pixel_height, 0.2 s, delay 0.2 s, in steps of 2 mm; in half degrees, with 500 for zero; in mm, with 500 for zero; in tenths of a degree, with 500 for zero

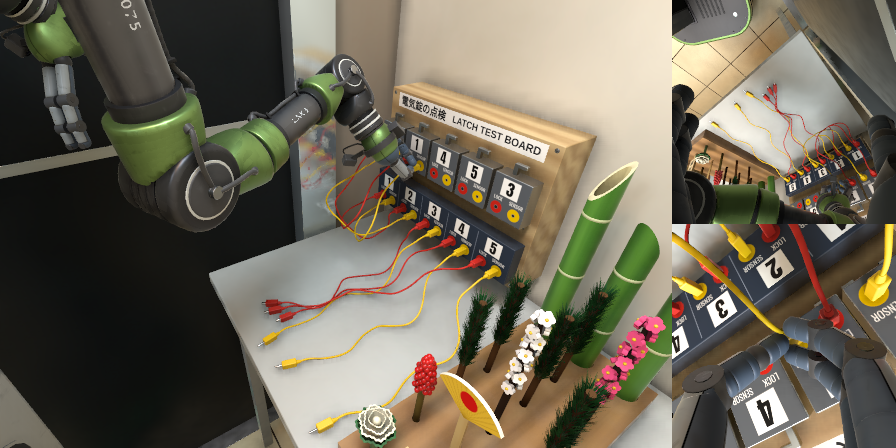R 150 346 722, 59 67 45, -22 -40 89, 0, tips 0 -5 144, 12 8 147, -12 7 145. L -345 186 573, 21 97 9, 21 -14 97, 126, tips 0 75 145, 12 -74 147, -12 -74 147. Base. Camera 1370, 0 56 83, 100 0 0

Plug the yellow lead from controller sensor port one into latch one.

R413164512500500500500t500503500i500496498m500498500 L108113592 B500500500
